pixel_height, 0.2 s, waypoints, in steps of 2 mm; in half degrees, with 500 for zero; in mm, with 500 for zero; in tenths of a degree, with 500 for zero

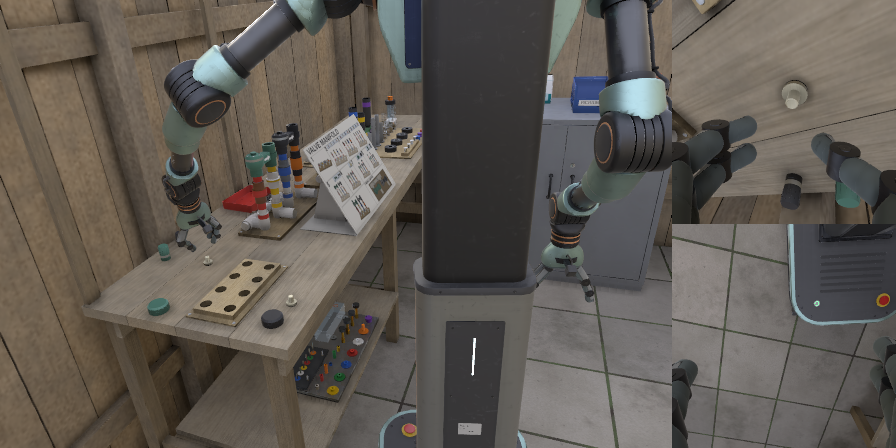R 474 701 965, 0 100 0, -99 0 11, 126, tips 0 -75 146, 12 74 147, -12 74 147. L -422 600 1188, -7 91 40, -79 19 -58, 40, tips 0 29 145, 12 -28 146, -12 -28 147. Base. Camera 1451, -3 43 90, 100 8 0

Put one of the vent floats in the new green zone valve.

R556296375500500500500 L202244421501500499495t500496500i500504500m500505500 B500500500
